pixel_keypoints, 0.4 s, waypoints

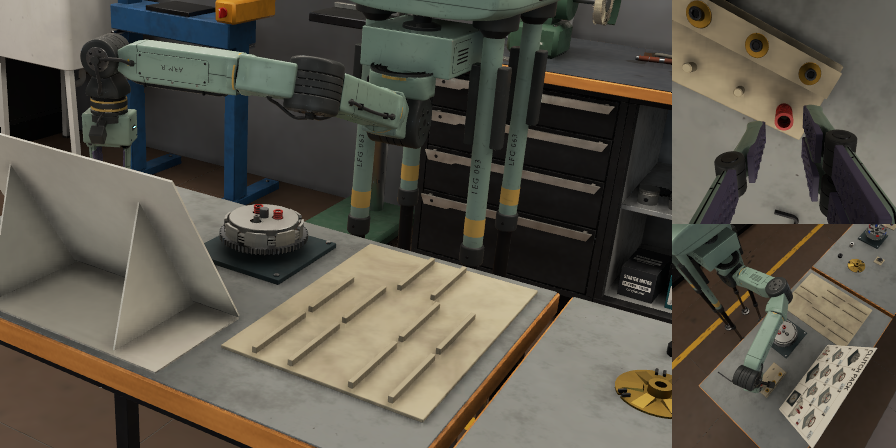R -405 -62 1626, -5 92 38, -100 -7 4, 28. Base. Camera 655, 5 -92 -38

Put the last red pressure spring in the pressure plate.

R277378507290472507268470507
